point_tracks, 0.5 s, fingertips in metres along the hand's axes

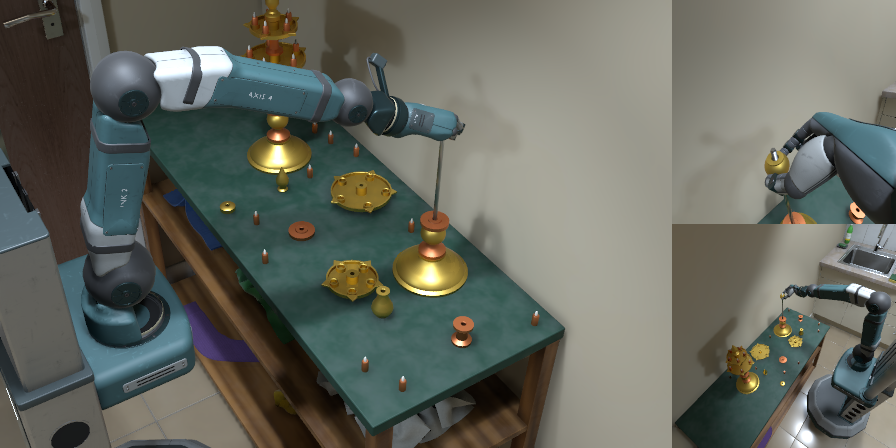R 191 -171 1594, 30 4 95, 92 25 -30, 17, tips 14 23 124, 15 65 125, 7 45 63. Base. Camera 1253, 0 -76 -65
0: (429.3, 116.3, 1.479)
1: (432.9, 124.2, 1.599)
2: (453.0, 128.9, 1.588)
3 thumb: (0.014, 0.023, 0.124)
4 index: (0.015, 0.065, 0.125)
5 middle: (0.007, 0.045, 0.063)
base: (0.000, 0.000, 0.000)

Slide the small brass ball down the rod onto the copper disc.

0: (425.5, 163.3, 1.541)
1: (433.0, 168.3, 1.659)
2: (444.5, 171.2, 1.652)
3 thumb: (0.017, 0.047, 0.117)
4 index: (0.018, 0.043, 0.117)
5 middle: (0.007, 0.044, 0.063)
